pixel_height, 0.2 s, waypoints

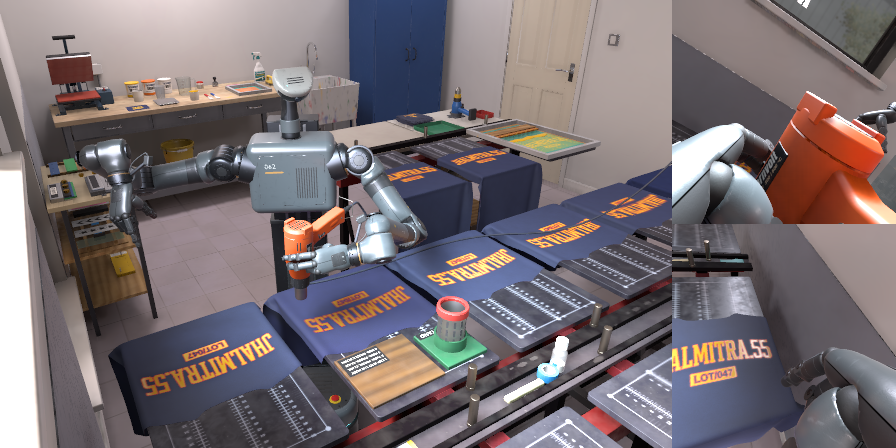R -551 625 1270, 33 92 23, -19 31 -93, 71, tips 17 -13 122, 29 105 124, 6 44 75, -13 40 67. L -110 688 1215, -77 31 57, 62 9 78, 74, tips 17 -5 124, 28 -100 125, 6 -92 125, -14 -43 56. Base. Camera 937, -1 44 90, 100 2 0

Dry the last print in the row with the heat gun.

R143228313500500500499t500500500i500500501m500501500r500500500 L295256249500498500485t508451488i502514503m497525496r500500500 B500500500
